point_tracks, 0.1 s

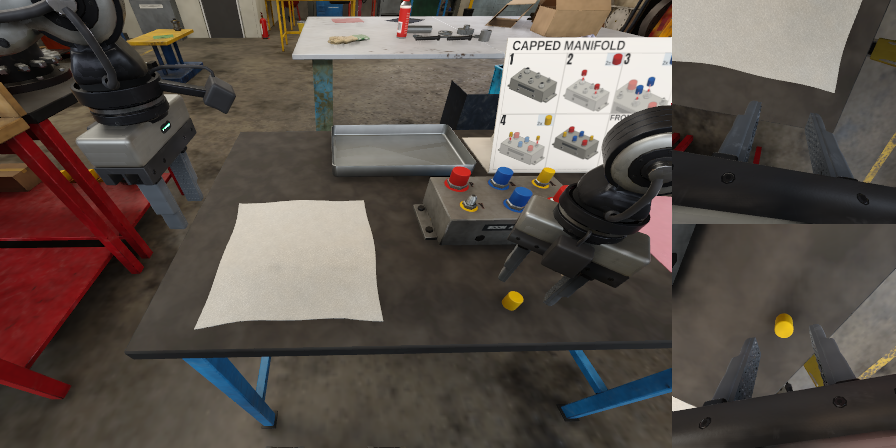R 276 85 372, 0 71 70, 76 45 -46, 49. L -199 -24 342, 0 71 71, 0 71 -71, 44. Base. Head 0 45. Camera 383, 0 -71 -71
0: (584.5, 222.6, 0.287)
1: (502.3, 269.4, 0.387)
2: (555.7, 296.4, 0.356)
10: (134.3, 112.7, 0.258)
11: (173.0, 221.7, 0.320)
12: (193.1, 189.6, 0.365)
base: (0.000, 0.000, 0.000)
head: (0.000, 0.784)

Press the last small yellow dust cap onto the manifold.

0: (569.8, 238.5, 0.304)
1: (494.7, 279.3, 0.404)
2: (545.0, 305.9, 0.373)
base: (0.000, 0.000, -0.001)
